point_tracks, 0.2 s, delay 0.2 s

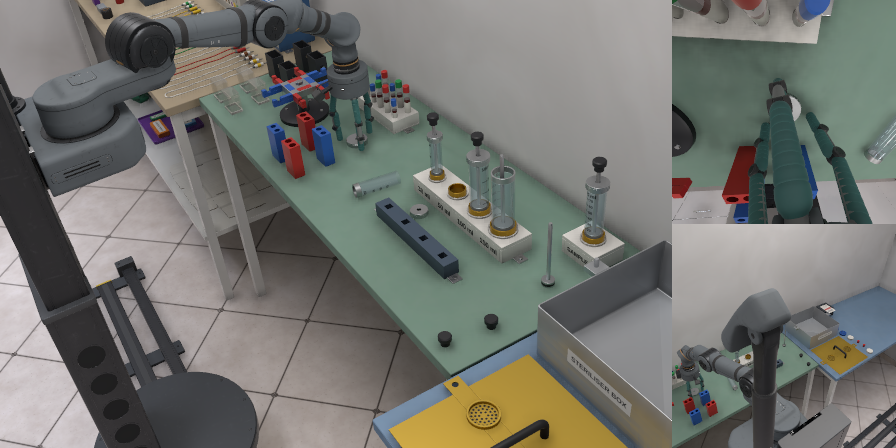R 53 -226 2017, 14 77 62, 95 8 -31, 76. Base. Camera 1069, -13 -79 -60
0: (349.8, 95.2, 1.942)
1: (337.9, 134.8, 2.032)
2: (373.5, 136.5, 2.002)
base: (0.000, 0.000, 0.000)

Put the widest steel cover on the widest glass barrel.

0: (349.8, 95.0, 1.942)
1: (344.3, 135.0, 2.026)
2: (367.0, 136.1, 2.008)
